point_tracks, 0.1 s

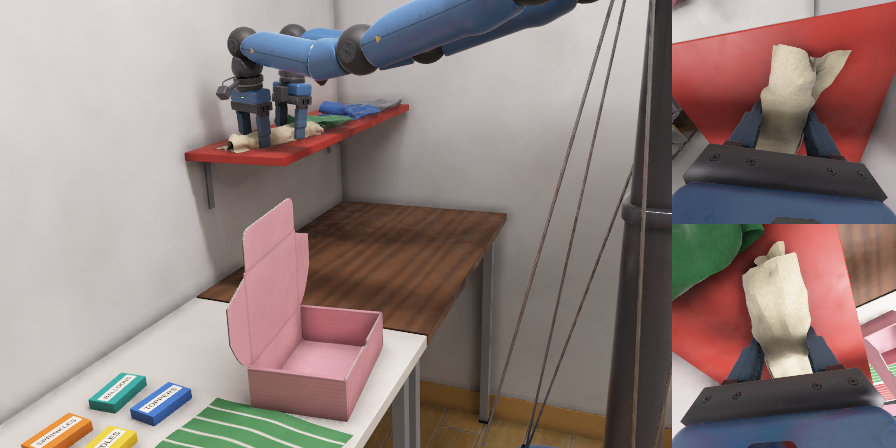R -114 -230 1594, -5 96 28, 72 23 -66, 57. L -192 -201 1518, 6 92 40, -72 -23 65, 57. Base. Camera 642, -5 -95 -31
0: (291.1, 82.7, 1.561)
1: (279.3, 129.4, 1.619)
2: (299.9, 133.5, 1.569)
10: (248.7, 88.8, 1.470)
11: (244.5, 136.6, 1.543)
12: (265.1, 141.3, 1.493)
base: (0.000, 0.000, 0.000)

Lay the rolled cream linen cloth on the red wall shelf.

0: (290.9, 82.8, 1.561)
1: (277.3, 129.1, 1.624)
2: (301.9, 134.0, 1.564)
10: (248.7, 88.8, 1.470)
11: (243.7, 136.5, 1.545)
12: (266.1, 141.6, 1.490)
